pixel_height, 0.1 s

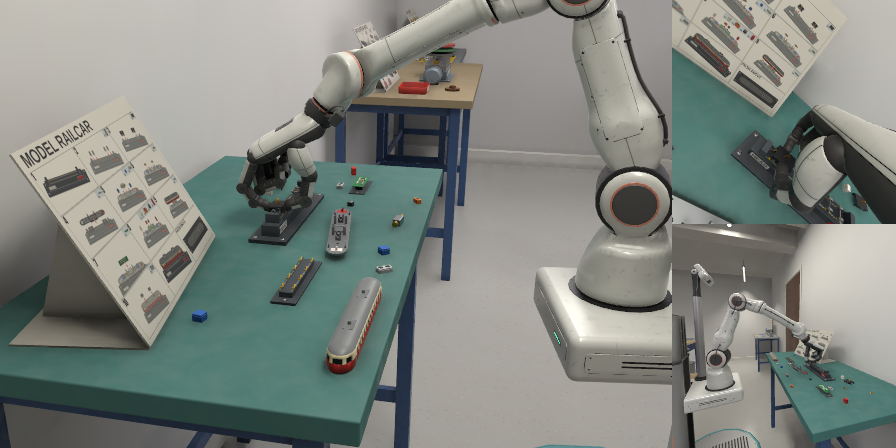R -110 448 1322, 0 100 1, -100 0 7, 11, tips 24 44 153, 25 89 156, 9 64 89, -15 61 80, -31 60 72. Base. Camera 485, 0 34 94, 100 0 0

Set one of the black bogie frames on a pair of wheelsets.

R277213032500500500489t501505499i501495498m500500500r500500500l501499501 B500500500
